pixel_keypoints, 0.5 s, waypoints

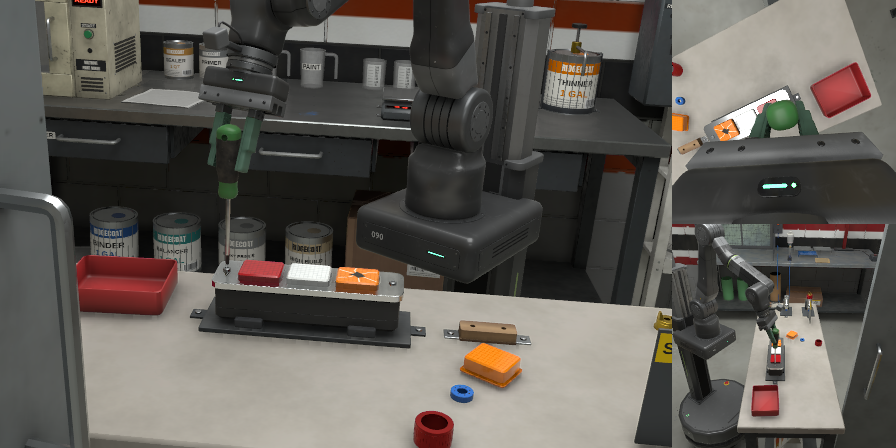R -146 -86 1067, -22 98 0, -91 -21 37, 32. Base. Camera 546, 5 -93 -36

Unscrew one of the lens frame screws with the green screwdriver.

R427284469393408498392402496 B500500500
